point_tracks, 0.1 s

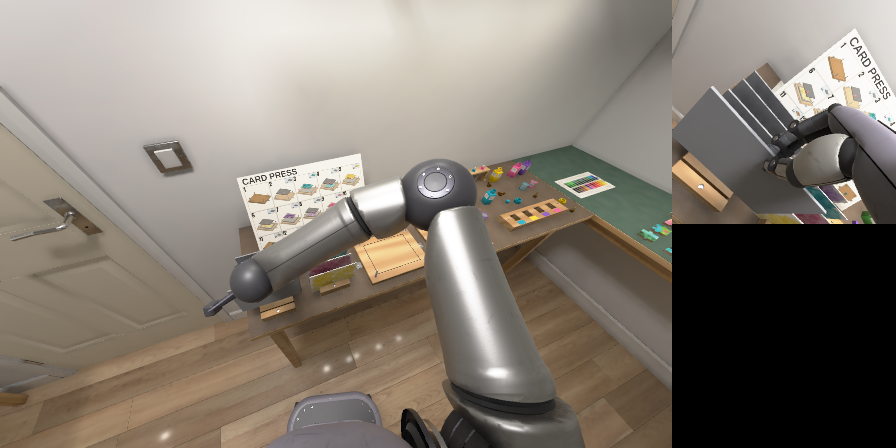R -176 140 546, 0 66 75, -34 -71 62, 0, tips 13 35 104, 21 45 105, 8 44 105, -8 35 48. Base. Head -5 49. Camera 1495, 0 -66 -75
0: (248.6, 252.6, 0.456)
1: (263.5, 283.8, 0.540)
2: (262.3, 276.7, 0.553)
3: (0.013, 0.035, 0.104)
4: (0.021, 0.045, 0.105)
5: (0.008, 0.044, 0.105)
6: (-0.008, 0.035, 0.048)
base: (0.000, 0.000, 0.000)
head: (-0.088, 0.850)

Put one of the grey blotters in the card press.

0: (238.2, 229.0, 0.400)
1: (256.3, 268.0, 0.484)
2: (255.3, 260.5, 0.497)
3: (0.015, 0.057, 0.094)
4: (0.017, 0.035, 0.101)
5: (0.004, 0.033, 0.099)
6: (-0.008, 0.036, 0.047)
